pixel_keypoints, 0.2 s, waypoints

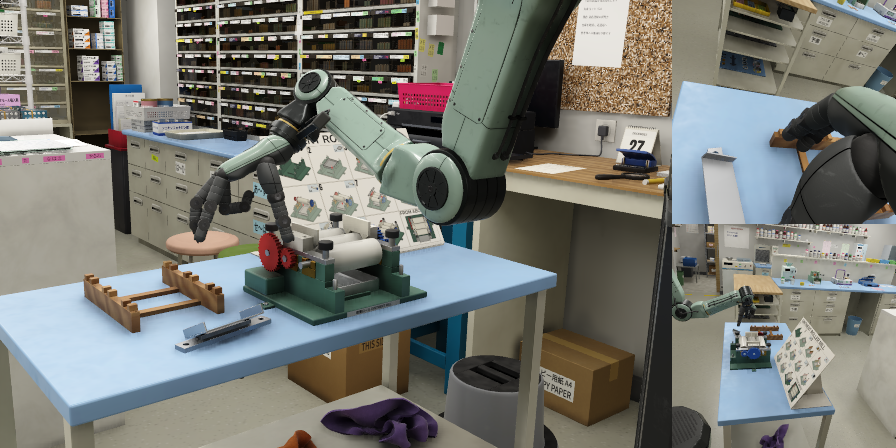R -147 14 1142, -1 100 -2, -98 -2 -18, 115, tips 19 -13 147, 31 126 149, 8 125 150, -13 48 80. Base. Camera 420, 2 -98 -22

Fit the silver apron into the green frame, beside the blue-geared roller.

R372452469420554501347576441t500500501i499499501m500500500r500500500 B500500500
